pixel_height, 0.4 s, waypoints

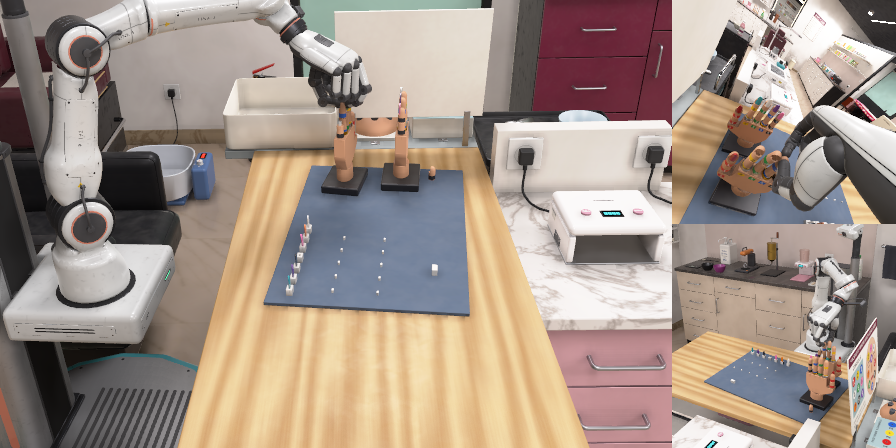R 3 618 1580, 12 99 -3, 92 -12 -37, 0, tips 24 52 152, 26 79 155, 9 64 89, -14 60 80, -31 59 72. Base. Camera 823, -1 50 87, 100 2 0

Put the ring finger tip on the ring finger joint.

R343109205500500501501t501510497i501489496m500500500r500500500l501500500 B500500500
